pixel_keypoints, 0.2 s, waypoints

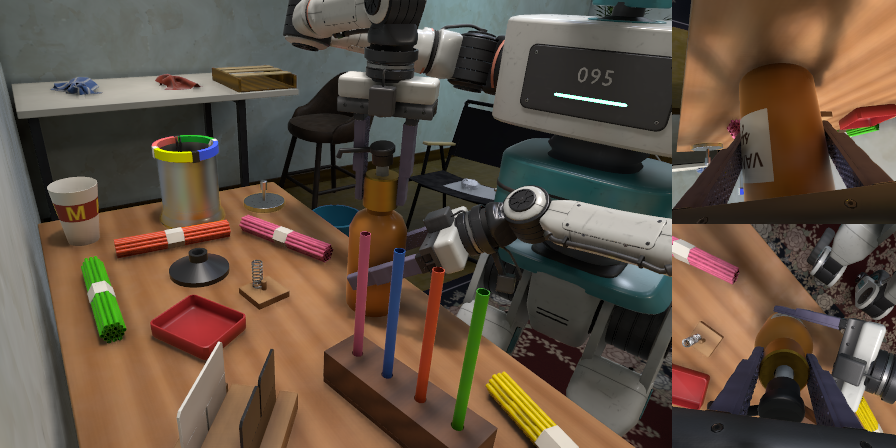R 66 -46 725, -3 90 44, 95 16 -27, 51. L 50 66 784, -81 31 50, -37 39 -84, 86. Base. Camera 463, 3 -90 -43

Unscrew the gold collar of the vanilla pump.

R550330500516450489571454511 L599528500520582506539541495 B500500500
